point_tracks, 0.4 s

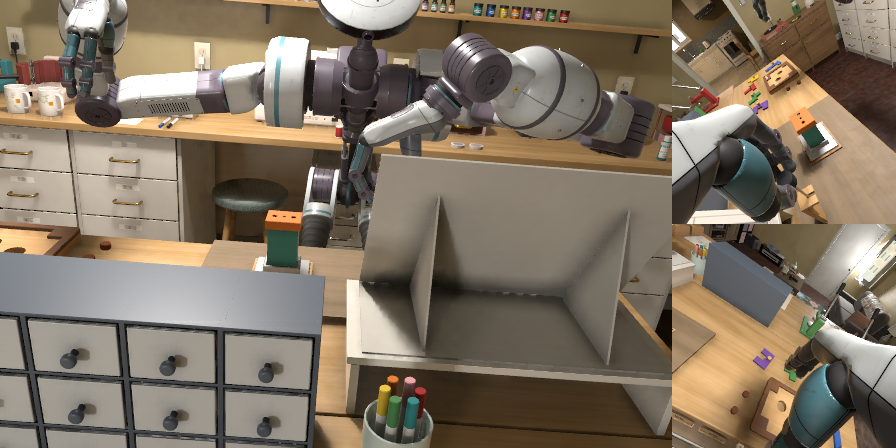R -477 -283 1130, -8 91 40, -3 40 -92, 119, tips 21 -13 152, 30 130 154, 6 130 155. L 81 -54 973, -8 91 40, 100 8 1, 14, tips 22 -40 153, 35 -75 155, 9 -75 154. Base. Camera 554, 8 -91 -40
0: (89.1, 16.8, 1.083)
1: (108.9, 75.1, 1.194)
2: (79.3, 86.9, 1.067)
3: (0.021, -0.013, 0.152)
4: (0.030, 0.130, 0.154)
5: (0.006, 0.130, 0.155)
10: (390.7, 122.7, 0.925)
11: (392.4, 192.5, 0.974)
12: (372.3, 190.9, 0.973)
13: (0.022, -0.040, 0.153)
14: (0.035, -0.075, 0.155)
15: (0.009, -0.075, 0.154)
base: (0.000, 0.000, 0.000)

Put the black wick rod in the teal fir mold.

0: (89.1, 16.6, 1.083)
1: (108.9, 75.0, 1.194)
2: (79.4, 86.7, 1.067)
10: (371.3, 73.0, 0.907)
11: (369.7, 146.1, 0.956)
12: (357.8, 145.1, 0.956)
13: (0.025, -0.064, 0.144)
14: (0.032, -0.062, 0.150)
15: (0.008, -0.063, 0.149)
